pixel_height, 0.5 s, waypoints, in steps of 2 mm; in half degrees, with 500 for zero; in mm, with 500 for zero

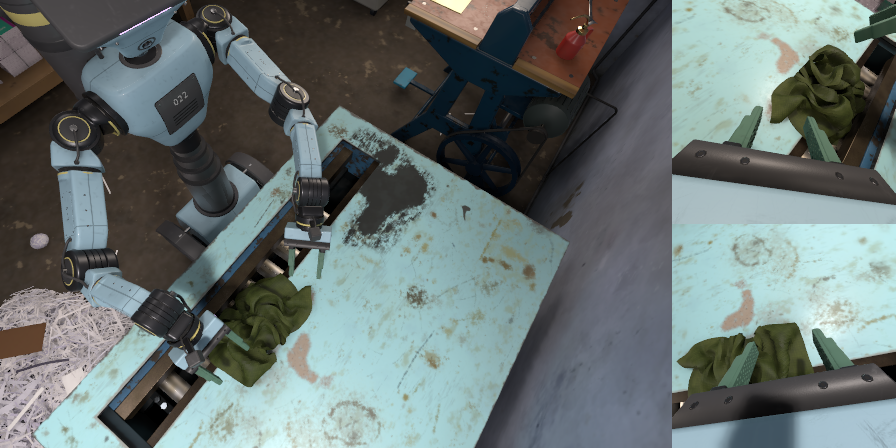R -193 856 38, 52 77 -38, -59 0 -81, 76. L -35 878 252, -7 66 -75, -100 -1 9, 58. Camera 1803, 4 91 40, 100 -5 0

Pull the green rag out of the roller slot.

R232362472500501501497 L304273461501498499497
